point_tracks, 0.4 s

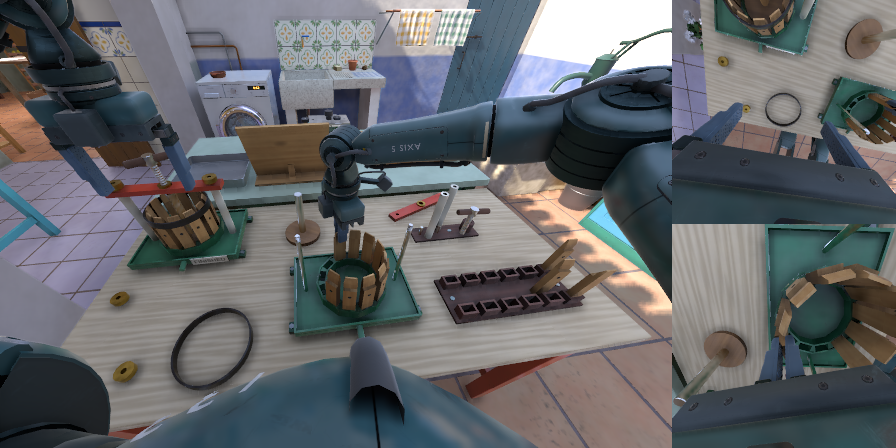R 11 25 515, 0 72 69, 39 64 -67, 6. L -293 -62 346, -1 74 67, 99 -9 11, 110. Base. Head 7 43. Camera 510, 0 -73 -68
0: (340.7, 191.0, 0.432)
1: (337.7, 230.1, 0.524)
2: (342.2, 237.7, 0.507)
10: (89.0, 95.5, 0.266)
11: (189.9, 180.1, 0.353)
12: (98.4, 185.7, 0.338)
base: (0.000, 0.000, 0.000)
head: (0.123, 0.749)

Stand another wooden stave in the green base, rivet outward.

0: (340.8, 190.9, 0.432)
1: (335.6, 226.6, 0.532)
2: (344.5, 241.5, 0.498)
10: (88.7, 95.6, 0.265)
11: (189.7, 180.2, 0.353)
12: (98.1, 185.8, 0.338)
